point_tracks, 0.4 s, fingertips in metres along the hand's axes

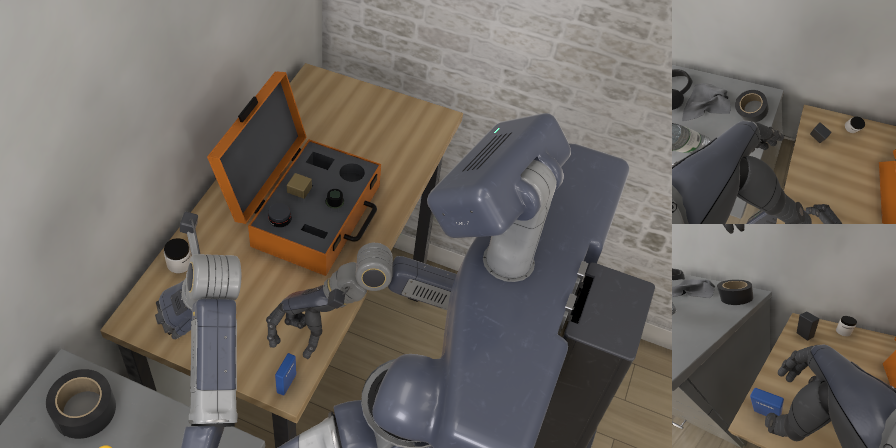R -85 233 1620, -22 91 35, -91 -32 26, 52, tips 15 13 125, 24 80 126, 6 80 125, -10 40 66, -21 39 59. L -226 128 1430, 27 12 96, 91 -36 -21, 96, tips 15 12 123, 21 -106 124, 4 -106 125, -13 -107 122, -28 -104 102. Base. Camera 2324, 1 -64 -77
0: (303.6, 289.1, 1.578)
1: (307.3, 351.2, 1.611)
2: (273.7, 337.7, 1.629)
3 thumb: (0.015, 0.013, 0.125)
4 index: (0.024, 0.080, 0.126)
5 middle: (0.006, 0.080, 0.125)
6 ring: (-0.010, 0.040, 0.066)
7 little: (-0.021, 0.039, 0.059)
10: (168.9, 296.3, 1.315)
11: (231.6, 287.1, 1.418)
12: (171.5, 310.5, 1.442)
13 thumb: (0.015, 0.012, 0.123)
14 index: (0.021, -0.106, 0.124)
15 middle: (0.004, -0.106, 0.125)
16 ring: (-0.013, -0.107, 0.122)
17 little: (-0.028, -0.104, 0.102)
base: (0.000, 0.000, 0.000)

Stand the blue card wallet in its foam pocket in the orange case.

0: (302.8, 292.5, 1.580)
1: (306.0, 354.2, 1.613)
2: (273.5, 341.3, 1.630)
3 thumb: (0.015, 0.016, 0.125)
4 index: (0.024, 0.078, 0.126)
5 middle: (0.006, 0.077, 0.125)
6 ring: (-0.010, 0.040, 0.065)
10: (169.0, 296.2, 1.315)
11: (231.6, 287.1, 1.418)
12: (171.5, 310.5, 1.442)
